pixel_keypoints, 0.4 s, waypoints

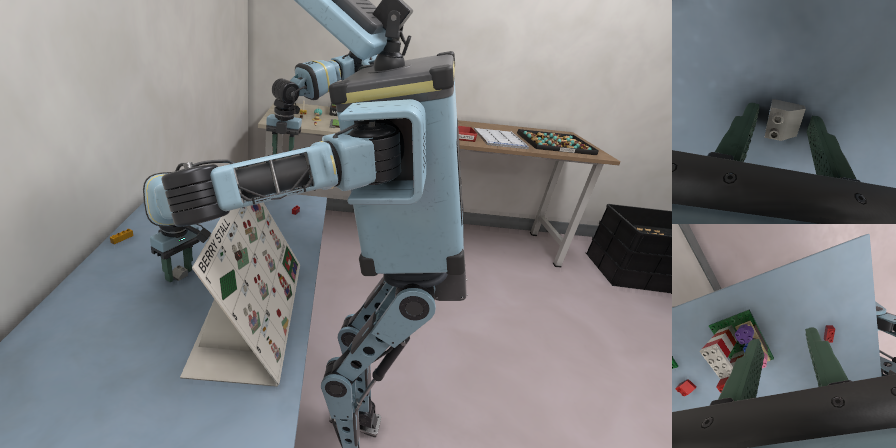R -186 -252 1483, -10 87 48, 98 16 -7, 44. L -409 123 1102, -10 88 47, -53 36 -77, 50. Base. Camera 681, 9 -88 -47

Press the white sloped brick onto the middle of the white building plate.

R448341500437389500455393500 L339509500338573514348565486 B500500500
